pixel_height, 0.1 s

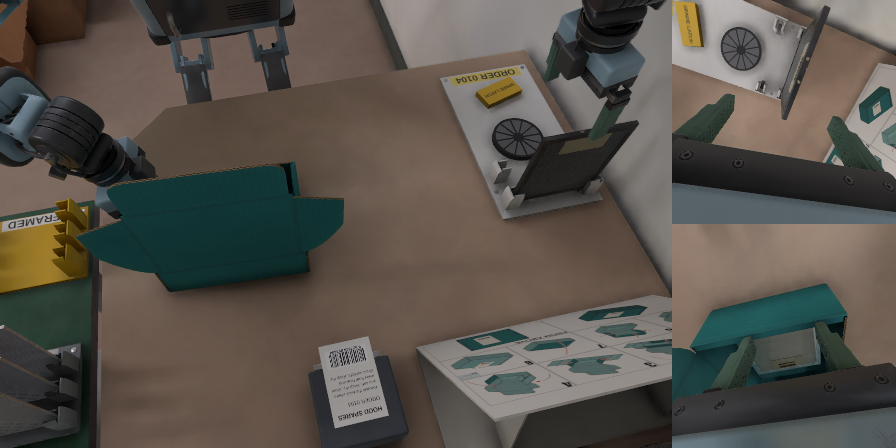R -295 704 434, 27 96 4, -16 0 99, 70. L 346 538 513, 14 99 5, 33 1 -94, 110. Base. Camera 799, 0 87 50, 100 0 0

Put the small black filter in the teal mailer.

R159209087499500500500 L609099262500510499500 B500500500
